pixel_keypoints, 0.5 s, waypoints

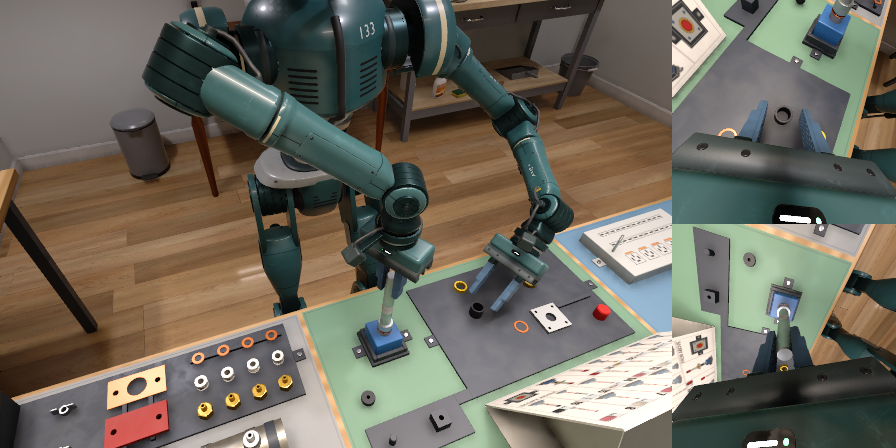R 93 107 704, 0 73 68, -75 -45 48, 19. L 306 149 841, -56 81 16, -60 -53 60, 45. Base. Camera 1539, 0 -74 -68

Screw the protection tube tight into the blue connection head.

R558517501554600501549580504 L685537500 B500500500
